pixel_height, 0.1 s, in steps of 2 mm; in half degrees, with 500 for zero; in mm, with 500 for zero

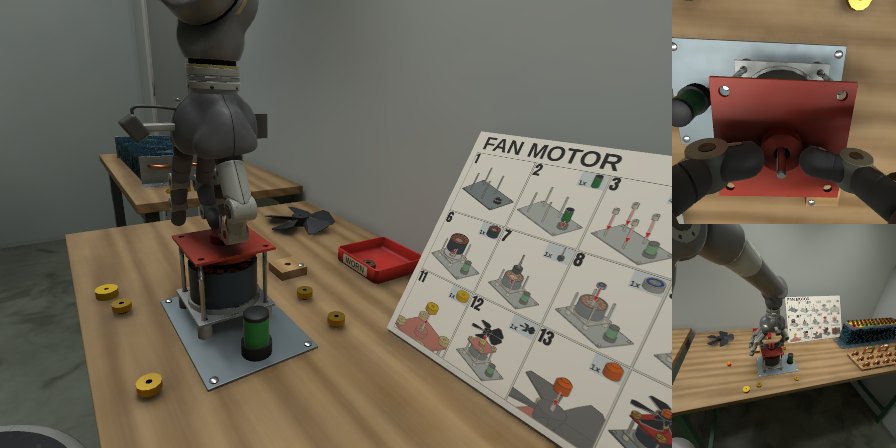R -142 186 477, -1 100 2, -58 -2 81, 24, tips 0 -26 159, 30 95 176, 0 21 160, -30 95 176. Camera 1111, 2 33 94, 100 -5 0

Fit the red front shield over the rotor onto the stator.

R221234460500500500485t500511494i500500500m500483491r500500500
